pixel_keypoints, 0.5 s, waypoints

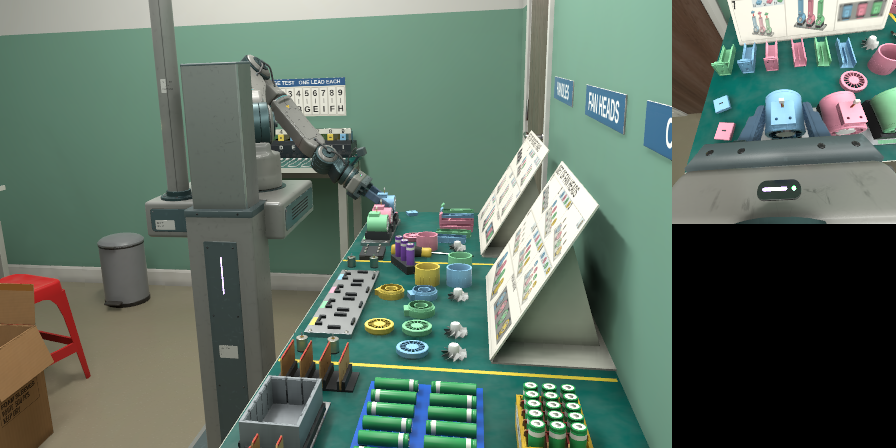R 149 -64 1922, 82 57 -3, -21 25 -95, 53. Base. Camera 1285, -4 -97 -24

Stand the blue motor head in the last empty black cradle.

R516441502550472500547479505 B500500500
